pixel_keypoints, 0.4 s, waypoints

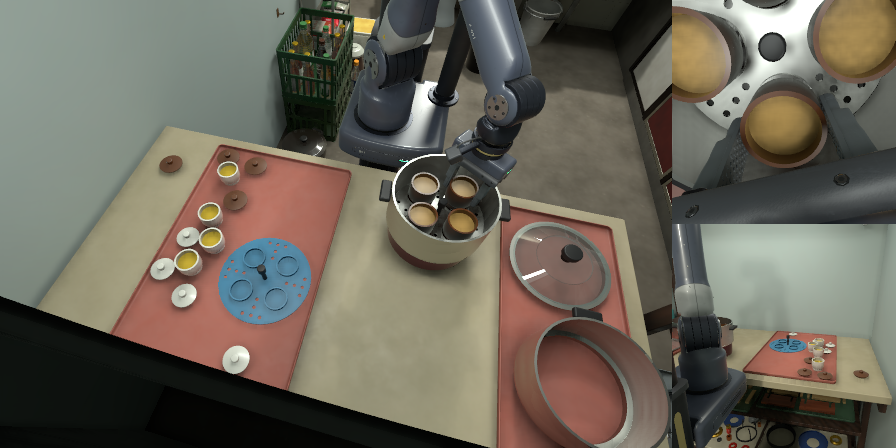R 269 -71 747, -7 56 83, -68 -63 37, 60. Base. Camera 738, 1 -52 -86

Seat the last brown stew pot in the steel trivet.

R645392512640471508606434513 B500500500
